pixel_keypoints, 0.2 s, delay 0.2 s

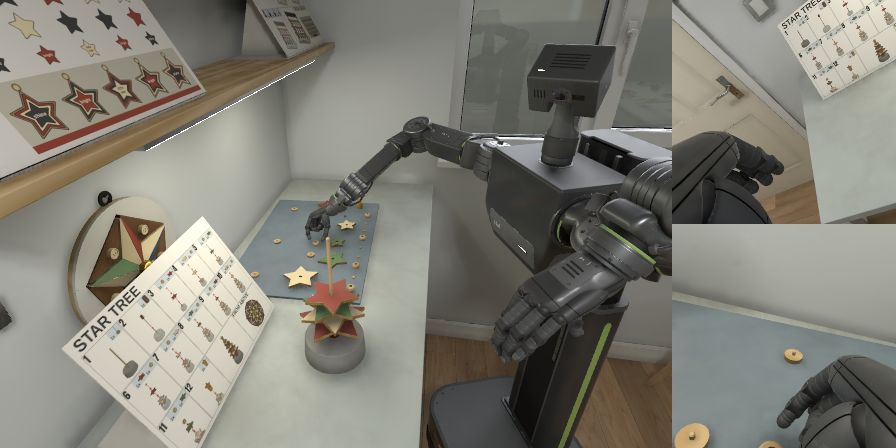R -64 43 1282, -14 99 3, -93 -14 34, 20, tips 13 16 104, 13 62 105, 6 36 62, -8 34 56, -18 33 50. L 239 132 472, 5 87 49, 99 -11 11, 81, tips 13 10 103, 18 -89 104, 3 -90 105, -11 -90 102, -24 -88 86. Base. Camera 704, -5 -87 -49

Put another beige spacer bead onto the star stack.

R485470507483525508475523505t500500500i500500500m500500500r500500500l500500500 L722538500738655500659673500 B500500500
